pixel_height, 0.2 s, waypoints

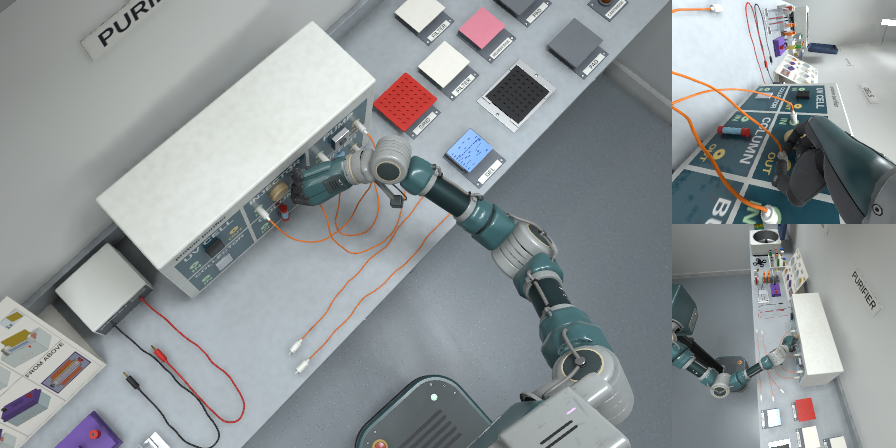R -64 1285 463, -56 68 46, -69 -8 -72, 2, tips 19 34 107, 19 58 109, 6 45 63, -10 43 56, -22 42 51. Base. Camera 1483, 1 96 28, 100 -1 0

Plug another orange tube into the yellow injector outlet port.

R300180197500500500498t500500499i500499500m500500501r500500500l500500500 B500500500
